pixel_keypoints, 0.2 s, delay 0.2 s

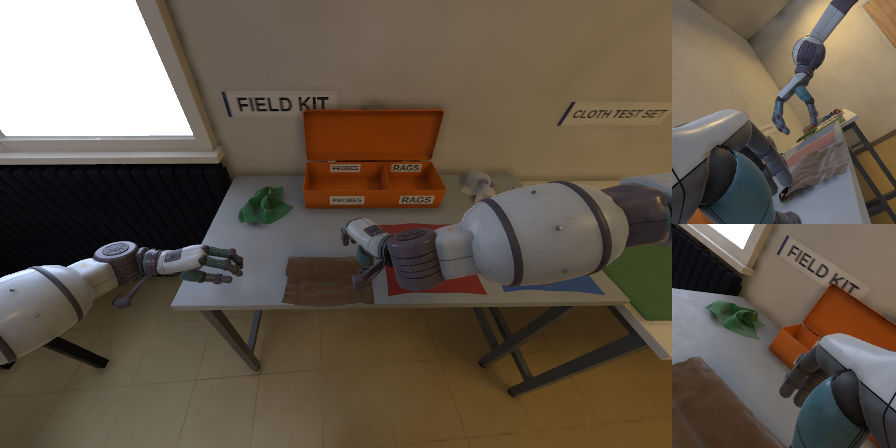R 51 81 639, -10 52 85, -34 -82 46, 69, tips 21 13 153, 30 103 154, 6 103 155. L -290 139 667, 66 43 61, -72 58 38, 30, tips 21 -33 153, 30 -83 154, 6 -83 154. Base. Head 0 45. Camera 1449, 0 -71 -71

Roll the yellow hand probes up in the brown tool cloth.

R527509499526569495511519503t500495500i500505500m500506500 L350549503389580504401564499t500500500i500501500m500500500 B500500500
